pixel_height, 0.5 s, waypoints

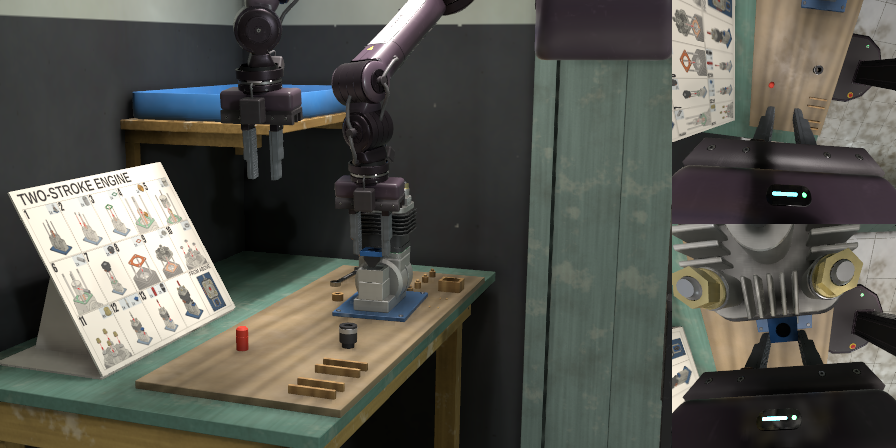R 63 340 1695, 5 99 13, 95 0 -30, 39. L -105 182 1483, 3 99 10, 96 0 -30, 26. Base. Camera 475, 0 17 98, 100 0 0

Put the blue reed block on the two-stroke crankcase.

R371248131500500500488 L264170293500500500500 B500500500
